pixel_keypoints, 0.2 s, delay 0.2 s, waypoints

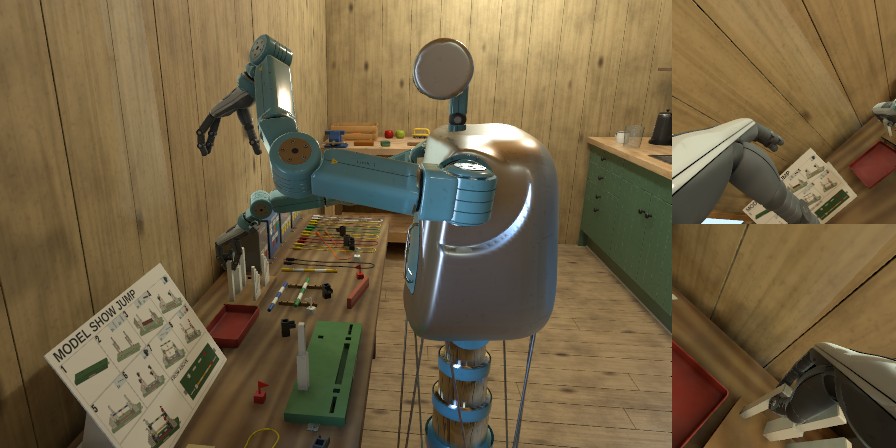R -327 130 1570, 1 95 30, -99 -4 14, 1, tips 15 35 124, 16 59 125, 6 44 72. L -232 -166 1135, 1 95 30, 99 3 -14, 96, tips 15 12 123, 21 -106 124, 4 -106 125. Base. Camera 725, -1 -95 -30

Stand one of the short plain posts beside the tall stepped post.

R391505499395560500391560499t502515495i503485495m500500497 L391305500420388500371387500 B500500500
